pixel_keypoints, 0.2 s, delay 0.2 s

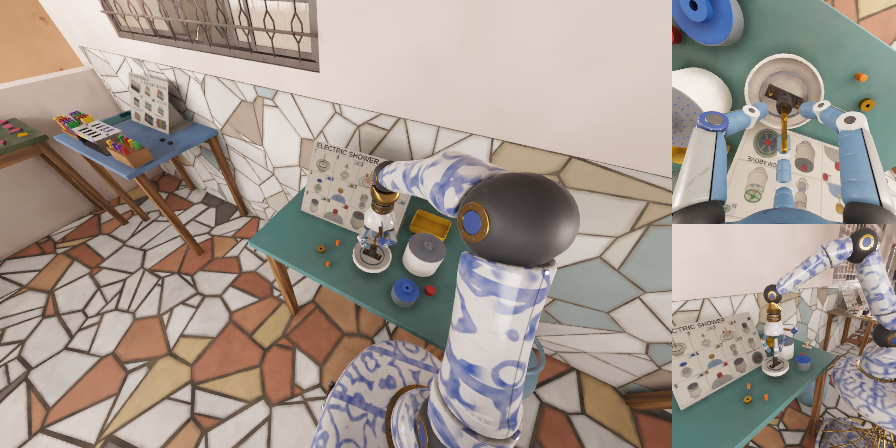R 125 55 719, 0 67 74, -82 -43 38, 42, tips 0 -29 146, 25 14 146, -25 14 146. Base. Camera 1527, 0 -66 -75

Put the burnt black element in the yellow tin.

R541500548543541545529530539t500500500i500500500m500500500 B500500500
